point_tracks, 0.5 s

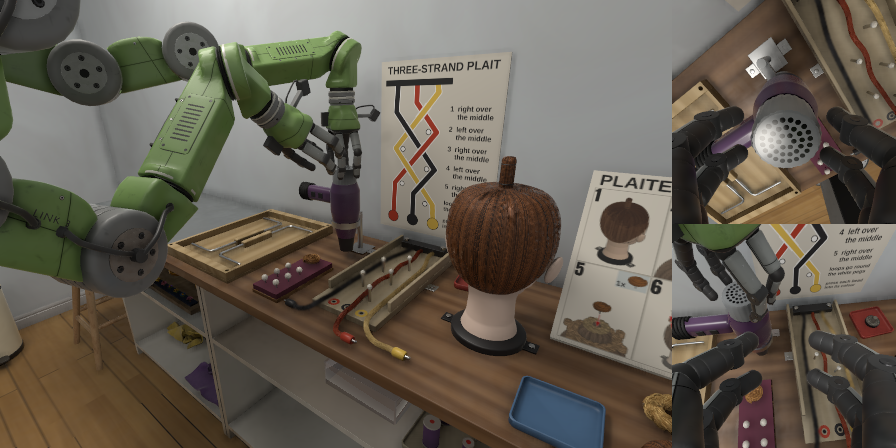R -25 -129 744, 56 39 73, 71 23 -67, 40, tips 18 -28 147, 18 28 146, -18 28 147, -18 -28 147. L 18 -131 889, 3 94 35, 24 33 -91, 67, tips 20 42 146, 18 -41 147, -18 -40 146, -18 40 146. Base. Camera 419, -4 -94 -35
0: (283.0, 123.9, 0.656)
1: (312.6, 157.2, 0.764)
2: (333.1, 160.5, 0.724)
3: (0.018, -0.028, 0.147)
4: (0.018, 0.028, 0.146)
5: (-0.018, 0.028, 0.147)
6: (-0.018, -0.028, 0.147)
10: (341.2, 116.7, 0.847)
11: (347.4, 172.2, 0.849)
12: (338.0, 165.1, 0.929)
13: (0.020, 0.042, 0.146)
14: (0.018, -0.041, 0.147)
15: (-0.018, -0.040, 0.146)
16: (-0.018, 0.040, 0.146)
base: (0.000, 0.000, 0.000)

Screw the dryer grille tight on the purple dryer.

0: (283.0, 123.9, 0.656)
1: (312.5, 157.2, 0.764)
2: (333.2, 160.5, 0.724)
10: (319.4, 99.2, 0.869)
11: (330.7, 154.1, 0.862)
12: (320.6, 146.3, 0.966)
13: (0.019, 0.057, 0.146)
14: (0.018, -0.057, 0.147)
15: (-0.018, -0.057, 0.146)
16: (-0.018, 0.056, 0.146)
